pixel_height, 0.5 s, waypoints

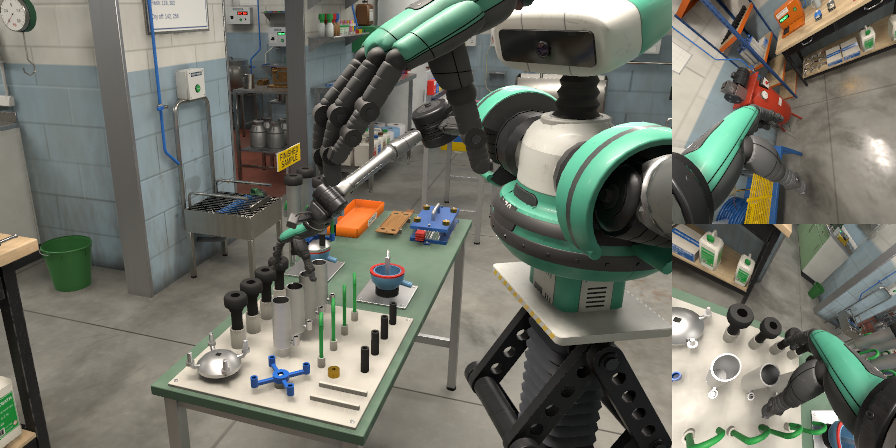R -105 594 1337, 1 100 0, -77 0 64, 96, tips 15 -12 123, 23 106 124, 6 106 125, -10 41 66, -21 39 59. L 53 111 454, 0 100 -1, 99 0 11, 96, tips 15 12 123, 21 -106 124, 4 -106 125, -13 -107 122, -28 -104 102. Base. Camera 780, 0 34 94, 100 1 0

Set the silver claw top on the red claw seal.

R246299159500459501499t500499500i500500500m500499500l500500500 L405161669 B500500500
